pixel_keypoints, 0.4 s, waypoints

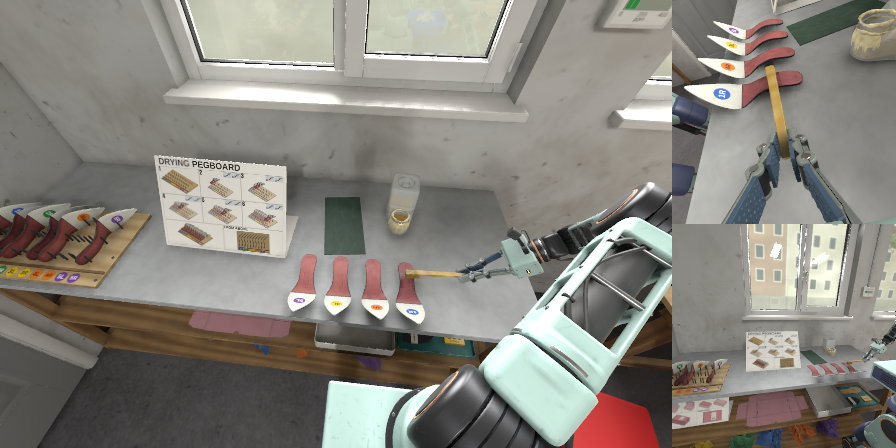R 383 150 816, -75 41 52, 7 -72 69, 13. Base. Head 6 49. Camera 763, 0 -66 -75

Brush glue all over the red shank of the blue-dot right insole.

R659538540620569529619561524 B500500500 E499500
